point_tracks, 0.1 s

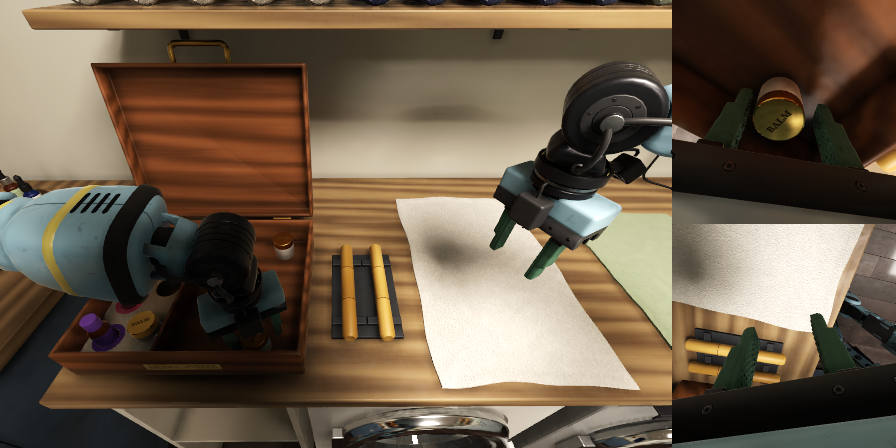R 258 45 409, 0 74 67, 43 60 -67, 50. L -133 186 477, 0 74 67, 90 -30 32, 59. Base. Head 0 42. Camera 504, 0 -74 -67
0: (558.9, 184.3, 0.329)
1: (495.4, 238.4, 0.433)
2: (537.1, 271.7, 0.386)
10: (239.2, 293.0, 0.397)
11: (278.3, 324.7, 0.490)
12: (231.8, 344.6, 0.465)
base: (0.000, 0.000, 0.000)
head: (0.000, 0.733)

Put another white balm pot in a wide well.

0: (558.8, 184.4, 0.329)
1: (495.3, 238.4, 0.433)
2: (537.1, 271.7, 0.386)
10: (240.1, 292.9, 0.397)
11: (267.0, 329.5, 0.484)
12: (244.2, 339.2, 0.471)
head: (0.000, 0.732)
